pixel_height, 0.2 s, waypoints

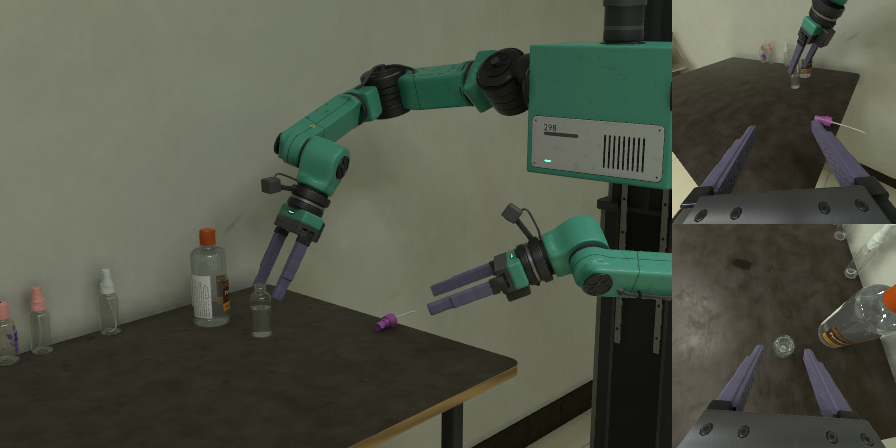R -118 445 1426, -43 87 -26, -52 0 86, 58. L 147 435 1324, -91 39 15, 16 0 99, 80. Camera 523, 0 23 97, 100 2 0

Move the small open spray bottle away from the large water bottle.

R262300058500500500500 L437297089
